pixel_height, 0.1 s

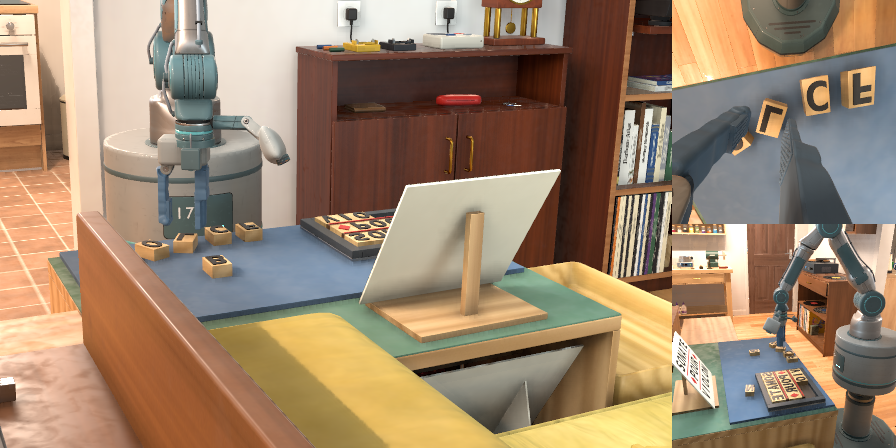R -233 453 1581, 0 100 0, 100 0 -2, 42. Base. Camera 515, 1 28 96, 100 -2 0

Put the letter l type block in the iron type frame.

R195221059 B500500500
